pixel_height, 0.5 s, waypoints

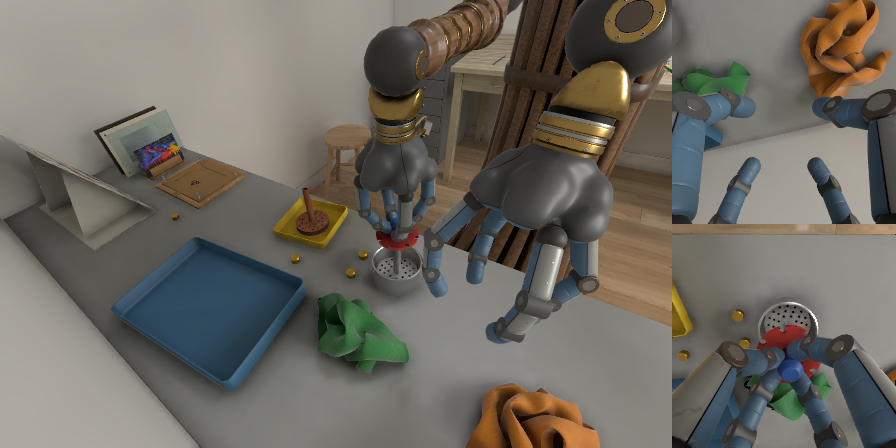R 62 411 454, 0 100 0, 15 0 -99, 14, tips 0 -12 177, 21 -2 177, -2 21 178, -12 -1 176. L 142 340 234, -32 91 -27, 94 26 -24, 89, tips 0 55 179, 54 0 179, 0 -54 179, -54 0 178. Camera 564, -8 66 75, 99 12 0

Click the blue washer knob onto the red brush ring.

R394223153500500500487t500503498i496500498m500496498r504500498 L486295224500500500499t500499500i500500500m500500500r501500500
